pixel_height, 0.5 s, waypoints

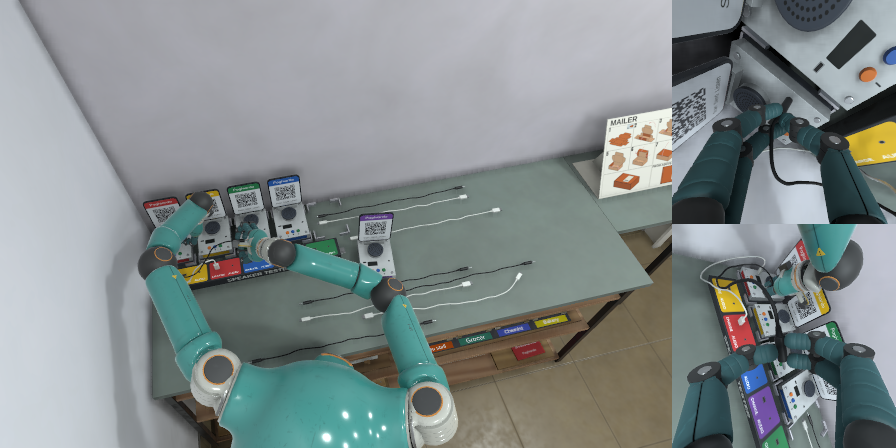R -297 1143 789, -63 54 56, 12 -65 76, 6, tips 0 -14 129, 12 8 131, -12 10 130. L -527 1309 906, -46 89 5, 63 36 -69, 0, tips 0 3 145, 12 -10 147, -12 -2 147. Base. Camera 1388, -1 80 59, 100 1 0

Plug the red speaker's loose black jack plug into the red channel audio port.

R238238246500500500494t500504498i500496498m500497498 L183238081499500500500t500496498i500507497m500505498 B500500500
